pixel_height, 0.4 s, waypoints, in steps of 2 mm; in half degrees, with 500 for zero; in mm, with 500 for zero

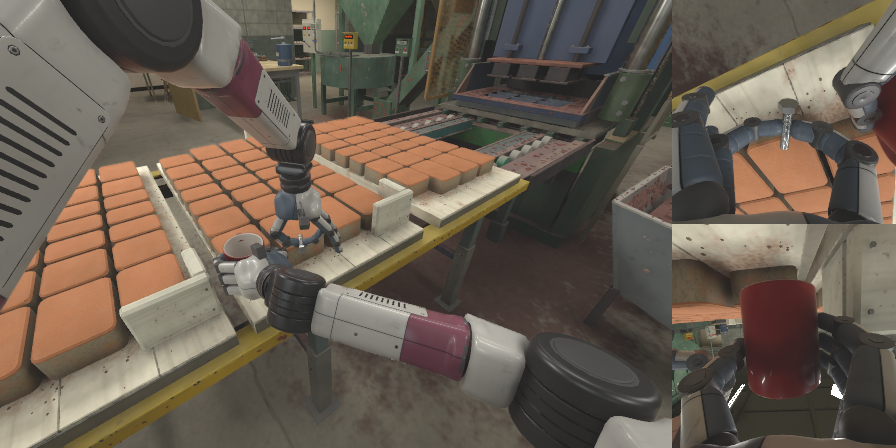R -183 389 433, -55 37 75, -80 0 -59, 71, tips 0 -47 145, 23 40 147, 0 42 147, -23 41 147. L -75 396 492, 2 100 0, -98 2 -17, 5, tips 0 14 128, 23 -78 145, 0 -8 130, -23 -82 143. Camera 1284, 0 57 82, 100 0 0

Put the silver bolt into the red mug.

R246259448500500500485t500533494i500482498m500482498r500482498 L269230474499500500495t500496498i500500500m500507496r500503502
